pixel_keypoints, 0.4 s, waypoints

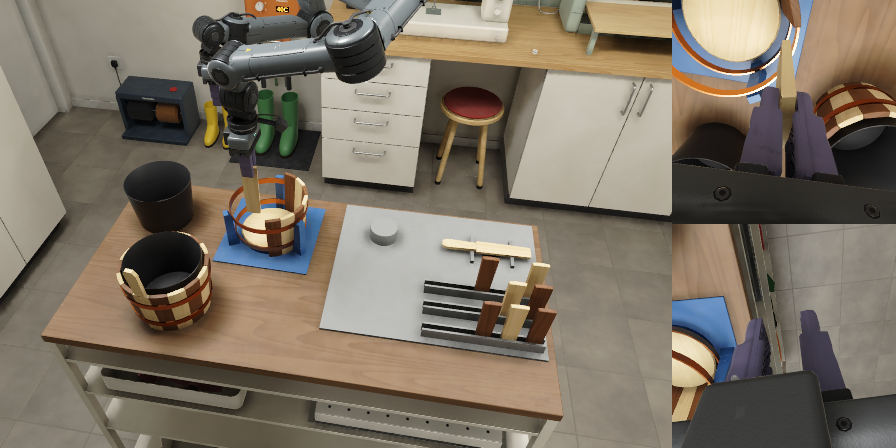R -348 -374 1646, -1 72 69, 9 -69 72, 25. L -212 -132 1347, -1 72 69, -18 68 -71, 10. Base. Camera 1155, 1 -72 -69

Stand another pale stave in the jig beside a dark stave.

R377257500381318500385306500 L412424547417479552419469546 B500500500
